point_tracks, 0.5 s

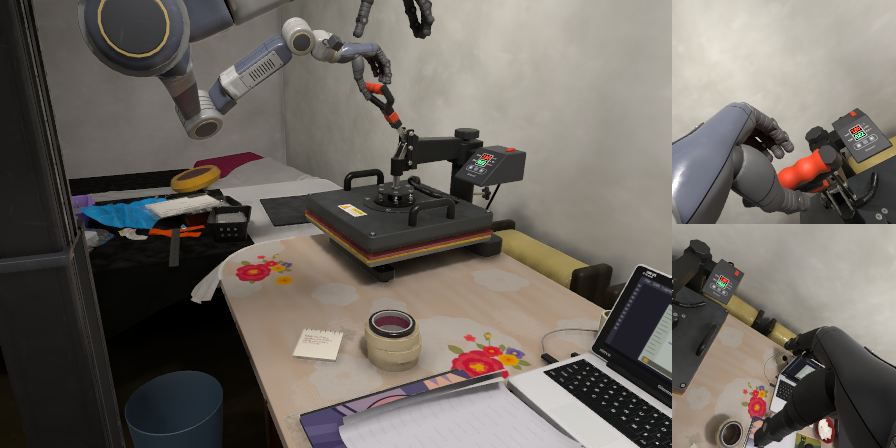R 96 -346 884, 0 94 35, 95 -11 29, 96, tips 15 -12 123, 21 106 124, 4 106 125, -13 107 122, -28 104 102. L 112 -349 1224, 52 70 49, -74 66 -15, 48, tips 15 2 124, 21 -62 126, 4 -61 125, -12 -62 122, -28 -64 109. Camera 1327, 0 -94 -35
0: (390.9, -45.9, 0.842)
1: (358.1, 29.6, 0.867)
2: (417.8, 29.8, 0.900)
3: (0.015, -0.012, 0.123)
4: (0.021, 0.106, 0.124)
5: (0.004, 0.106, 0.125)
6: (-0.013, 0.107, 0.122)
7: (-0.028, 0.104, 0.102)
10: (356.3, 39.2, 1.164)
11: (370.4, 90.4, 1.218)
12: (390.4, 73.5, 1.229)
13: (0.015, 0.002, 0.124)
14: (0.021, -0.062, 0.126)
15: (0.004, -0.061, 0.125)
16: (-0.012, -0.062, 0.122)
17: (-0.028, -0.064, 0.109)

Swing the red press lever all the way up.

0: (392.9, -44.3, 0.844)
1: (359.8, 30.8, 0.869)
2: (419.4, 31.2, 0.902)
10: (400.2, 28.2, 1.197)
11: (406.6, 79.4, 1.254)
12: (424.7, 67.2, 1.268)
13: (0.015, 0.003, 0.125)
14: (0.021, -0.051, 0.126)
15: (0.004, -0.051, 0.126)
16: (-0.012, -0.053, 0.122)
17: (-0.028, -0.053, 0.109)
